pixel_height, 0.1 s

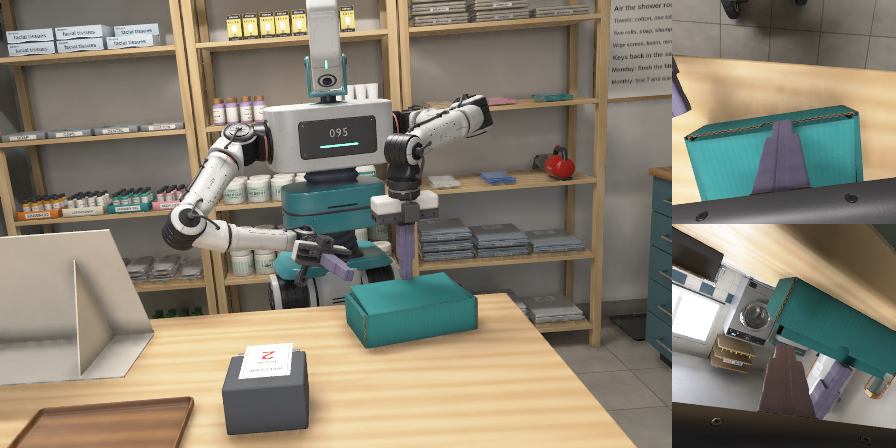R -6 407 1239, 40 5 -92, 87 30 40, 0. L 117 405 1218, -2 100 7, 97 0 24, 0. Base. Camera 497, -2 23 97, 100 7 0

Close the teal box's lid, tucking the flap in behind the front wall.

R335277091494503517515 L405278079505500502504 B500500500
